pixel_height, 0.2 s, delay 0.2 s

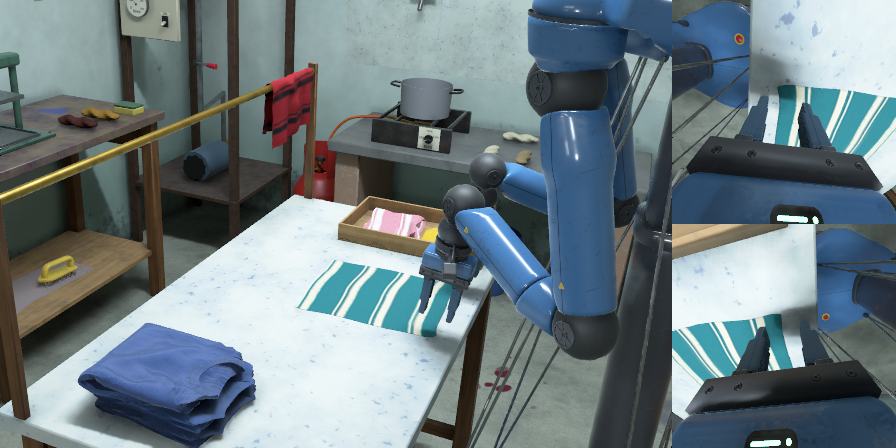R 310 704 1447, -10 99 4, 92 10 -38, 43. L 228 705 1253, -11 99 4, -92 -12 38, 43. Base. Camera 759, 2 39 92, 100 -5 0

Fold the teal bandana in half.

R437255067499496496504 L410298066498496495504 B500500500
